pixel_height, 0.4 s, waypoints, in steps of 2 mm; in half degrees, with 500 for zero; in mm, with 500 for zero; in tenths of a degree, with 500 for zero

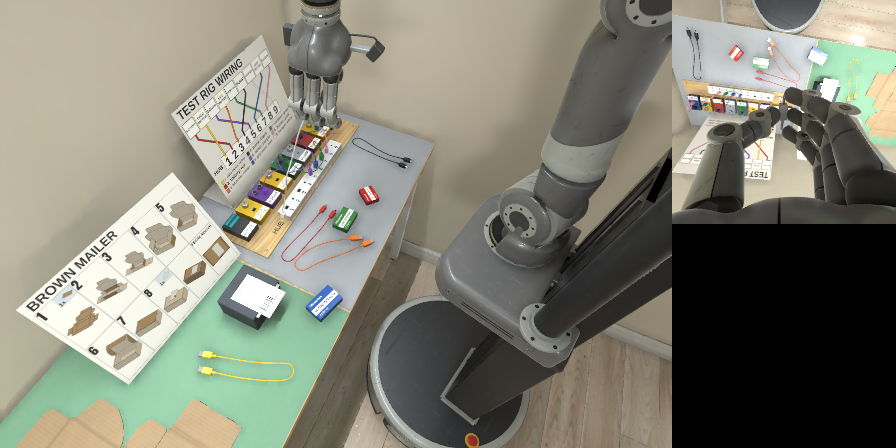R -23 477 599, 0 100 0, -37 0 -93, 7, tips 0 -17 176, 30 9 177, 0 14 179, -30 9 177. Base. Camera 1777, 0 82 58, 100 0 0

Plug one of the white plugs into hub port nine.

R322110650500500500493t500505498i500500500m500493497r500500500 B500500500
